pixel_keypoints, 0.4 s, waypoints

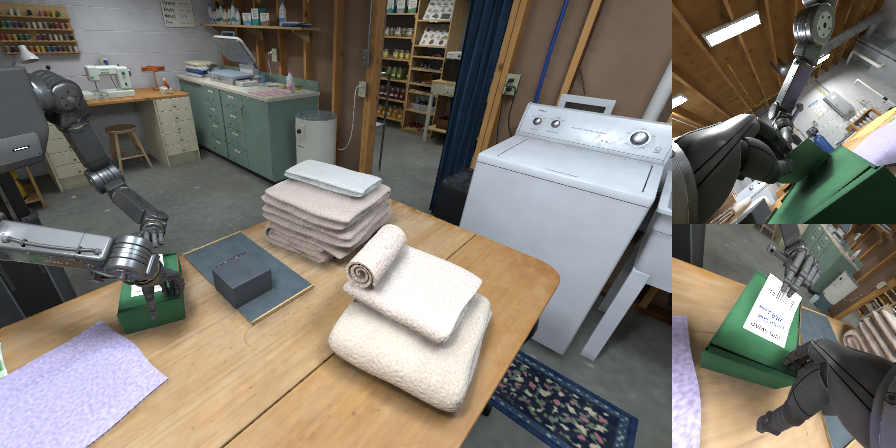R -413 186 777, -2 92 39, -7 -39 92, 70, tips 13 -2 104, 17 81 106, 3 80 105, -10 82 102, -23 81 89. L -506 94 883, 34 84 -42, -23 51 83, 0, tips 12 -36 103, 20 -44 104, 5 -44 105, -9 -36 47, -18 -35 43. Base. Camera 654, 3 -86 -51

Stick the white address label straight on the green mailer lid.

R316550502317637497334599505t500500500i500500500m500501500r500500500l500500500 L309499511314557512312552512t500491496i499505498m499507496r500500500l500500500 B500500500
